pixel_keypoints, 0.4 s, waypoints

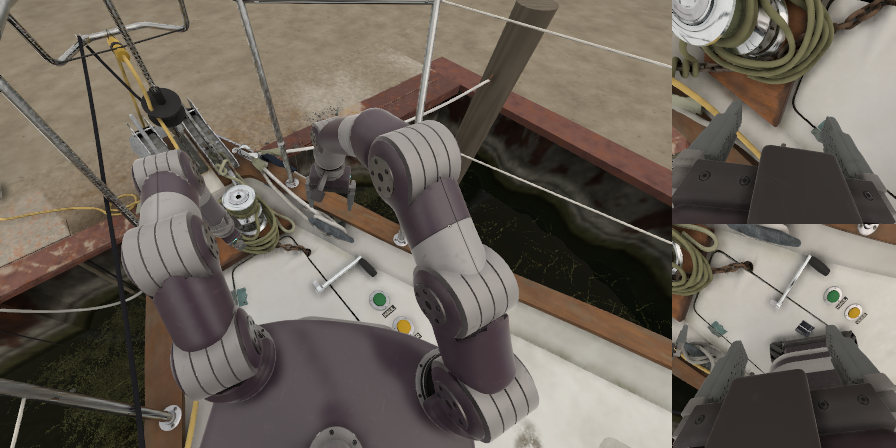R -14 -58 747, 0 55 83, 99 10 -6, 94. L -357 41 942, -14 25 96, 68 73 -9, 94. Camera 1058, 0 -55 -83

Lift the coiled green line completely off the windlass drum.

R496422515475463513515467521 L412534630420551626411509609
